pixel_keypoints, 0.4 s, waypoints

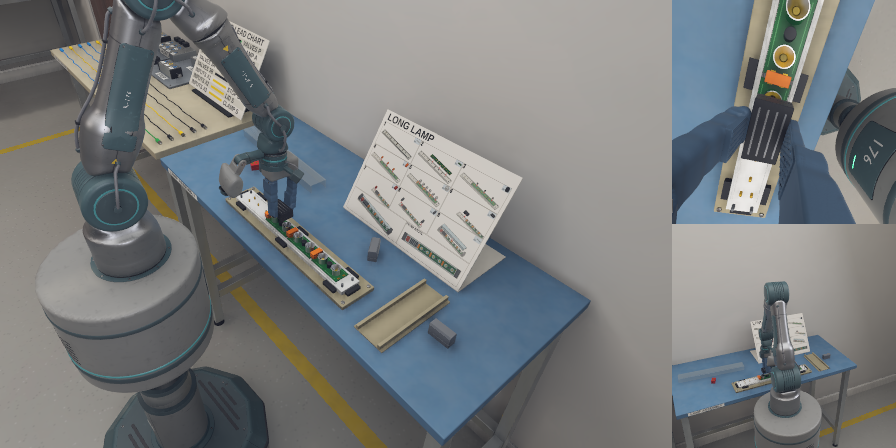R -158 -35 1239, -6 80 59, -77 34 -54, 35. Base. Camera 853, 1 -77 -64

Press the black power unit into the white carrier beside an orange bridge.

R419403552427456547412464552 B500500500
